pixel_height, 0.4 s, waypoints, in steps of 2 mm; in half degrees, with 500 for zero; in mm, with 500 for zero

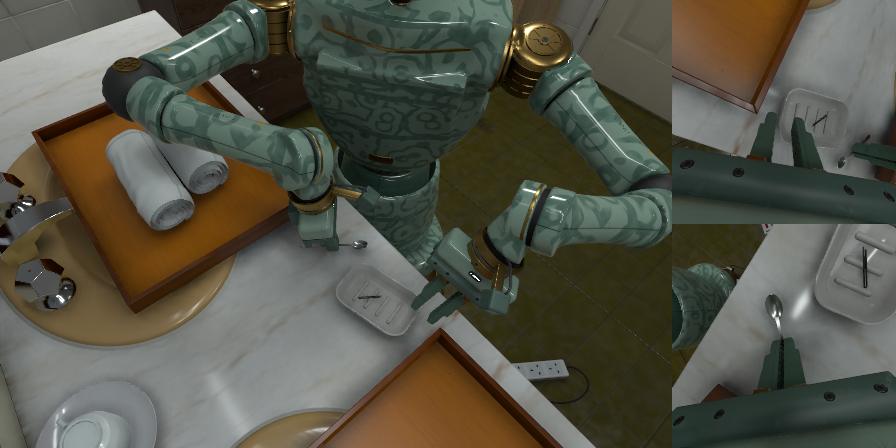R -1 617 400, 21 98 0, -3 1 -100, 3. L 139 578 261, -48 86 -16, -76 -32 57, 20. Camera 1437, 1 82 58, 100 -1 0

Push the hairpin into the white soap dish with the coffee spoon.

R331242408500500500497 L454285460500500500530
